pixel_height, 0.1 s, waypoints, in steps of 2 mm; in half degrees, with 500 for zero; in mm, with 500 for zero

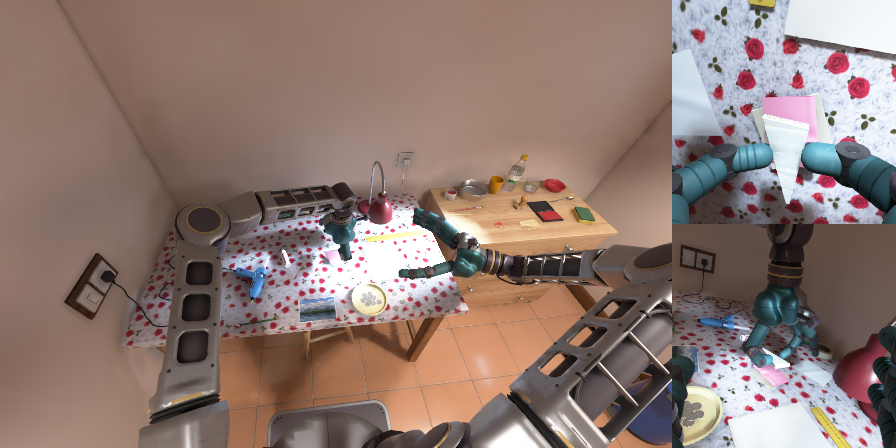R 281 756 629, -93 7 37, 34 -29 90, 202, tips 0 -119 232, 37 116 235, 0 116 235, -37 116 235. L 10 922 757, -2 98 20, 33 20 -92, 27, tips 0 32 208, 37 -139 224, 0 -23 210, -37 -139 225. Camera 1730, 0 72 69, 100 0 0

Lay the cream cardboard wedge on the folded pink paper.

R412243487500500500500 L338247394500500500485t500498499i500500500m500503498r500500500
